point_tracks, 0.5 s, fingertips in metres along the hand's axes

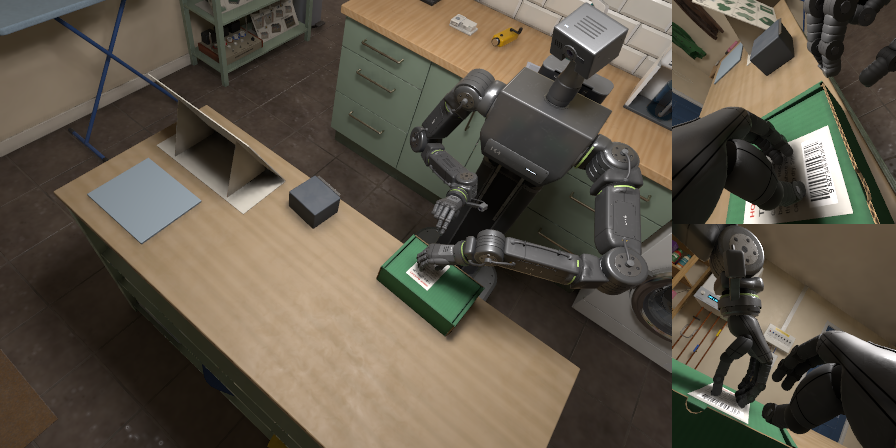R 304 19 1216, -46 89 -5, -34 -22 -92, 21, tips 13 22 104, 20 56 105, 6 56 105, -8 34 56, -18 33 49. L 269 115 1187, -13 59 80, 91 39 -14, 27, tips 12 -21 105, 18 -60 105, 3 -61 105, -10 -59 102, -23 -61 92. Base. Camera 1918, 12 -58 -81
0: (458.9, 192.7, 1.222)
1: (441.2, 231.0, 1.235)
2: (439.7, 228.0, 1.197)
3 thumb: (0.013, 0.022, 0.104)
4 index: (0.020, 0.056, 0.105)
5 middle: (0.006, 0.056, 0.105)
6 ring: (-0.008, 0.034, 0.056)
7 little: (-0.018, 0.033, 0.049)
10: (444.7, 240.1, 1.091)
11: (438.4, 267.1, 1.184)
12: (422.6, 260.4, 1.190)
13 thumb: (0.012, -0.021, 0.105)
14 index: (0.018, -0.060, 0.105)
15 middle: (0.003, -0.061, 0.105)
16 ring: (-0.010, -0.059, 0.102)
17 little: (-0.023, -0.061, 0.092)
base: (0.000, 0.000, 0.000)

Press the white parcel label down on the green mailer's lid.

0: (458.8, 192.9, 1.222)
1: (441.0, 231.1, 1.235)
2: (439.4, 228.1, 1.197)
3 thumb: (0.013, 0.021, 0.104)
10: (470.3, 238.4, 1.061)
11: (460.6, 264.6, 1.157)
12: (444.5, 259.3, 1.159)
13 thumb: (0.012, -0.020, 0.105)
14 index: (0.018, -0.058, 0.105)
15 middle: (0.004, -0.059, 0.105)
